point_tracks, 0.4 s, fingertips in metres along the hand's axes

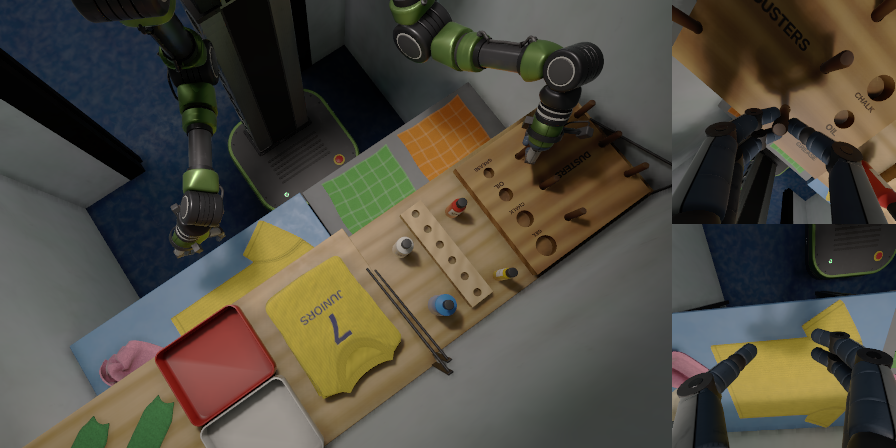R -347 49 1187, 0 18 98, 82 -56 10, 60, tips 0 -39 145, 12 38 146, -12 38 146. L 430 -172 999, 18 15 97, -30 95 -9, 4, tips 0 11 144, 12 -13 146, -12 -8 145. Base. Camera 1376, 0 -19 -98
0: (188.0, 234.2, 1.069)
1: (189.7, 250.1, 1.183)
2: (215.5, 233.0, 1.192)
3 thumb: (0.000, -0.039, 0.145)
4 index: (0.012, 0.038, 0.146)
5 middle: (-0.012, 0.038, 0.146)
10: (545.2, 125.3, 0.882)
11: (528.9, 150.0, 0.998)
12: (531.7, 139.9, 1.000)
13 thumb: (0.000, 0.011, 0.144)
14 index: (0.012, -0.013, 0.146)
15 middle: (-0.012, -0.008, 0.145)
base: (0.000, 0.000, 0.000)

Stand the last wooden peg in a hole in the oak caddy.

0: (187.9, 234.2, 1.070)
1: (189.6, 250.2, 1.183)
2: (215.6, 233.0, 1.192)
4 index: (0.012, 0.037, 0.147)
5 middle: (-0.012, 0.037, 0.147)
10: (542.1, 127.8, 0.894)
11: (526.6, 151.1, 1.010)
12: (528.9, 142.7, 1.012)
13 thumb: (0.000, 0.001, 0.140)
14 index: (0.012, -0.001, 0.141)
15 middle: (-0.012, -0.003, 0.143)
